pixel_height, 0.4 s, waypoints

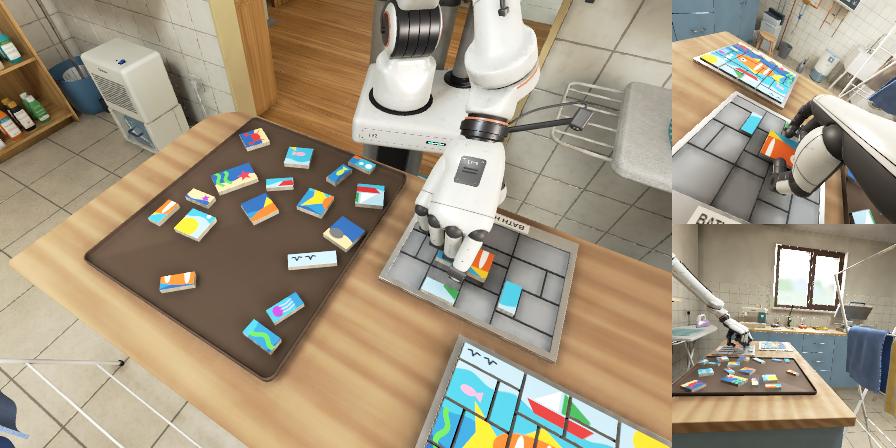R 214 498 329, 14 99 -9, -50 0 -86, 27, tips 24 33 156, 23 100 157, 9 64 89, -15 61 80, -32 59 73. Base. Camera 526, 0 78 63, 100 0 0

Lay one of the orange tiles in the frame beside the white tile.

R465258023500500499485t501517495i503483493m500500501r500500500l501500500 B500500500
